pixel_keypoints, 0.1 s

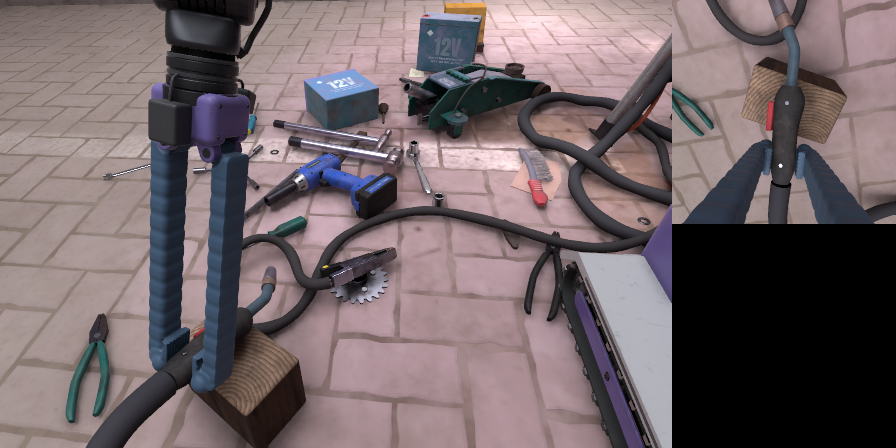R -173 158 505, -16 92 35, 90 28 -35, 34. Camera 630, -4 -76 -65

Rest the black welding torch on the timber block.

R362575519343693515374716519
